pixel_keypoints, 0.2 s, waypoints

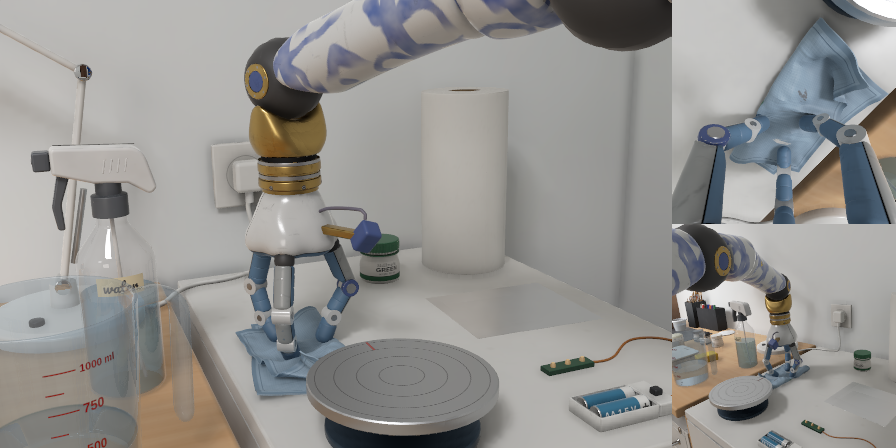R -39 110 758, 3 97 25, -93 12 -34, 40, tips 0 -27 147, 24 14 147, -24 14 147. Camera 308, -3 -97 -25

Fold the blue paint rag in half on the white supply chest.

R473488514507650516449668511t500498500i500499500m500500500
